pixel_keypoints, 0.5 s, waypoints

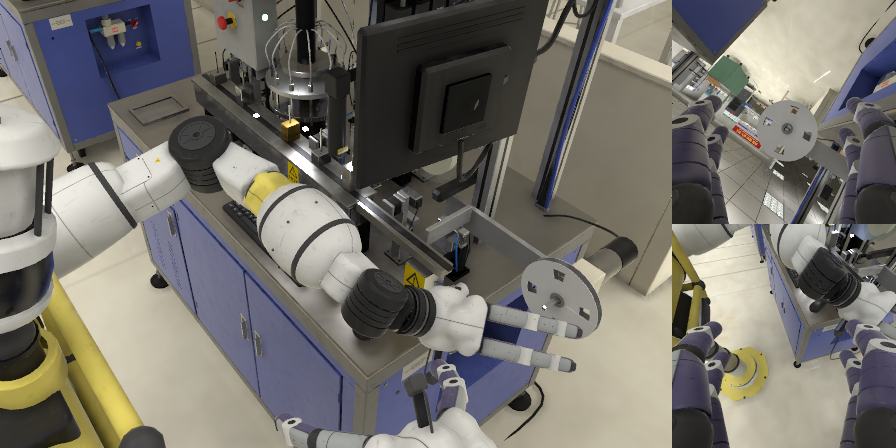R 49 265 834, -32 -4 95, 92 -24 30, 202, tips 29 -117 235, 29 116 235, -29 116 235, -29 -116 235. L 340 210 1153, 83 24 51, -51 -4 86, 202, tips 29 117 234, 29 -117 235, -29 -116 235, -29 116 235. Camera 1048, 1 -75 -66

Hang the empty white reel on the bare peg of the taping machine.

R572837500459827500604747500 L629651494631649495722684495t500501500i500500500m500500500r500500500
